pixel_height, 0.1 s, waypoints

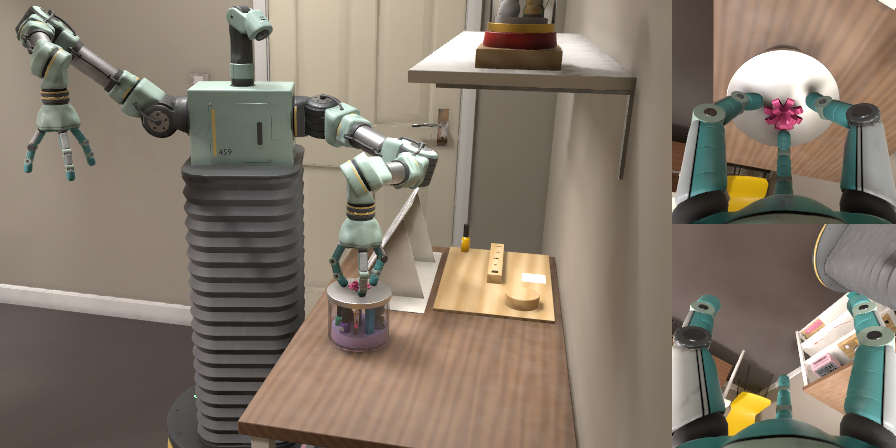R -631 401 1629, 0 100 0, 100 0 0, 142, tips 0 -82 147, 71 41 147, -71 41 147. L 54 599 1415, 0 100 0, 81 0 58, 56, tips 0 36 146, 30 -17 146, -32 -18 146. Base. Camera 730, 0 31 95, 100 -1 0

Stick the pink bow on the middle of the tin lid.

R063166329500500500500 L359283129500500500502t500499500i499500500m502501500 B500500500
